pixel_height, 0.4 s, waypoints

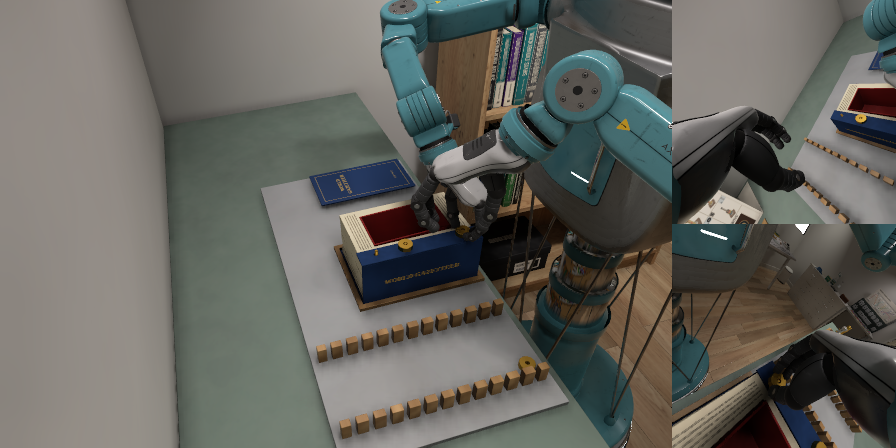R 195 619 726, 0 100 1, 62 1 -79, 17, tips 15 30 124, 24 61 125, 6 63 125. L 133 437 527, 0 100 0, 99 0 -16, 46, tips 15 -16 124, 24 -77 125, 7 -77 125. Base. Camera 748, -3 64 77, 100 5 0

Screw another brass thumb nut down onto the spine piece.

R462226129500559499486t502518494i499493498m499492497 L457220311500500500499t500500500i500500500m500500500 B500500500
